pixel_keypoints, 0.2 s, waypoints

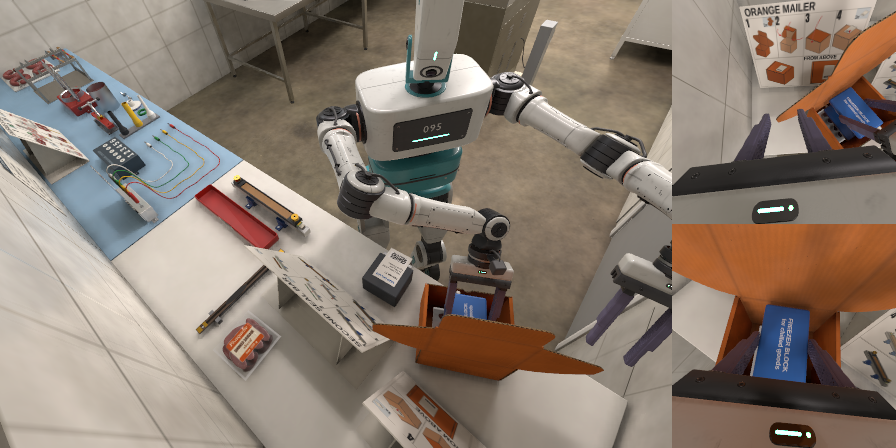R 331 243 803, -4 94 34, -97 -12 22, 90. L 505 226 590, -26 87 43, -79 -45 43, 50. Base. Camera 975, -11 -58 -81

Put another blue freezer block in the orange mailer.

R637591539648657539608646535 L816606501750664501794699501 B500500500
